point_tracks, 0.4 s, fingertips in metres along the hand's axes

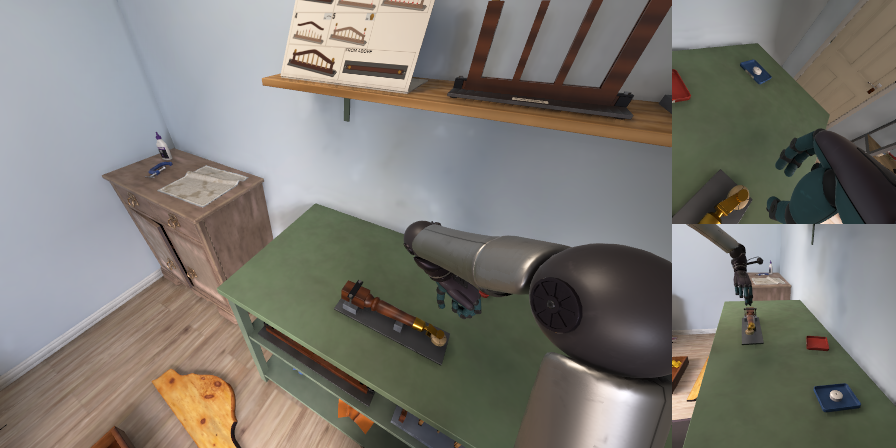R 293 210 666, 0 78 62, 93 23 -28, 32, tips 15 23 124, 23 71 125, 6 70 125, -10 40 66, -22 39 60. Base. Camera 798, 0 -78 -63
0: (466.3, 274.9, 0.591)
1: (440.7, 303.1, 0.673)
2: (462.6, 309.6, 0.659)
3 thumb: (0.015, 0.023, 0.124)
4 index: (0.023, 0.071, 0.125)
5 middle: (0.006, 0.070, 0.125)
6 ring: (-0.010, 0.040, 0.066)
7 little: (-0.022, 0.039, 0.060)
base: (0.000, 0.000, 0.000)

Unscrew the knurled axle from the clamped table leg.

0: (459.8, 288.0, 0.621)
1: (436.0, 313.5, 0.704)
2: (456.9, 320.0, 0.689)
7 little: (-0.021, 0.039, 0.060)
